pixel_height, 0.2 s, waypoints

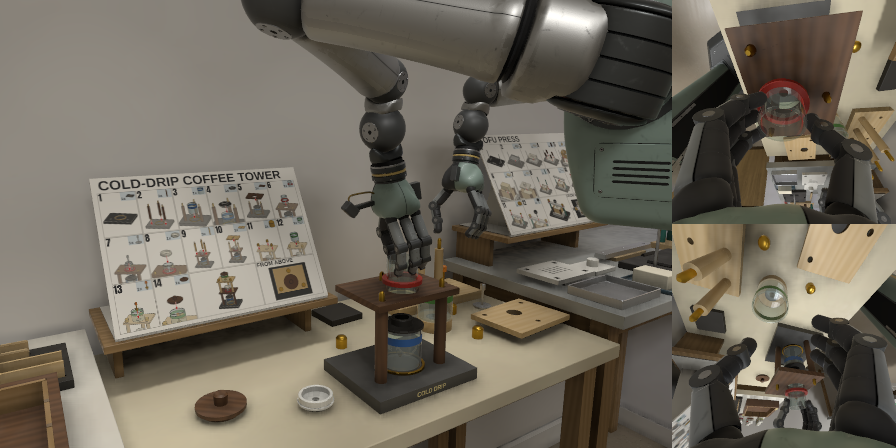R 266 235 1112, -15 97 -21, 81 0 -58, 64, tips 0 -42 145, 23 39 146, 0 39 147, -23 39 147. L 115 241 874, 16 98 6, -37 0 93, 50, tips 0 32 145, 23 -28 146, 0 -35 147, -23 -28 146. Base. Camera 466, 0 20 98, 100 1 0

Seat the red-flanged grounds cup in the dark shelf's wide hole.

R455228230500500500501t500500500i500500500m500500500r500500500 L401262219500500500485t500488497i500505499m500512498r500505499 B500500500
